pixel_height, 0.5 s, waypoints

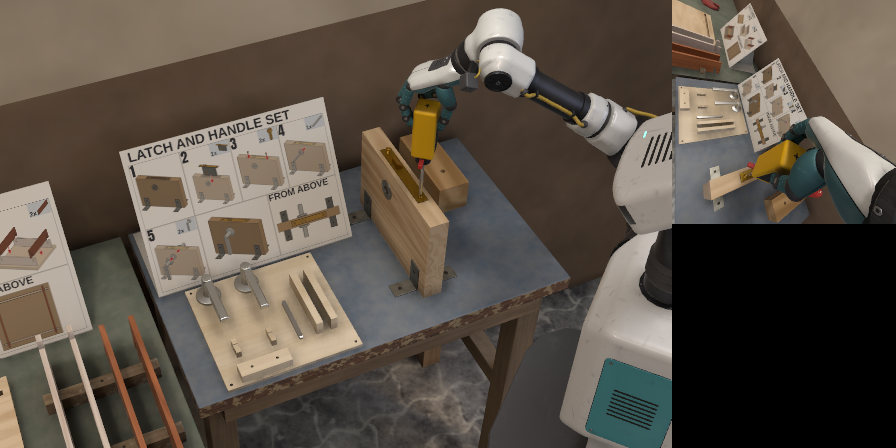R 160 1117 1368, 0 100 0, -93 -1 37, 36, tips 14 21 124, 23 71 125, 6 73 125, -11 43 56, -22 41 51. Base. Camera 1498, 0 71 71, 100 0 0

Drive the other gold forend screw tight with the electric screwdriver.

R425118386500493500485t516541483i498479494m499479492r500500500l501500501 B500500500
